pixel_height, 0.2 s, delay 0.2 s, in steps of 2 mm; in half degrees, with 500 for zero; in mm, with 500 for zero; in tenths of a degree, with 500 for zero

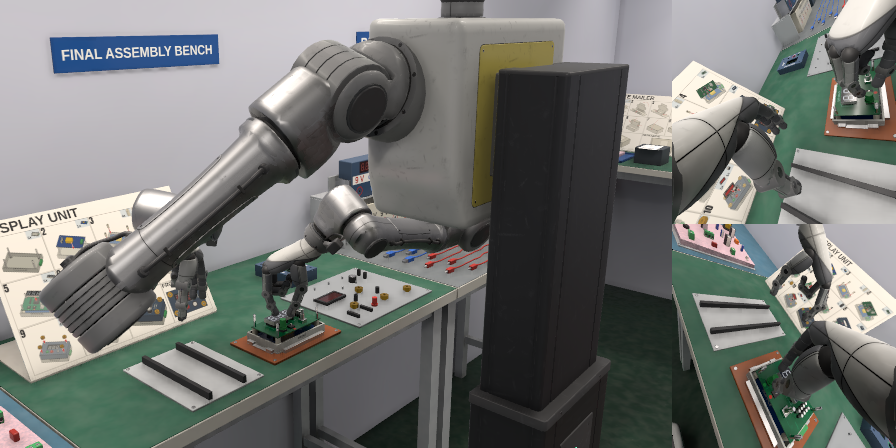R -105 536 1231, -5 100 1, -99 -5 11, 4, tips 16 35 134, 17 65 136, 7 47 79, -11 44 71. L -275 509 1203, 0 100 0, -3 0 -100, 84, tips 11 -1 133, 26 -101 135, 7 -101 135, -11 -43 71. Base. Camera 1418, 0 28 96, 100 0 0

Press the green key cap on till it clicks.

R282308441500500500496t502508500i501490500m500500501r500500500 L191302455500500500501t500500500i500500500m500500500r500500500 B500500500
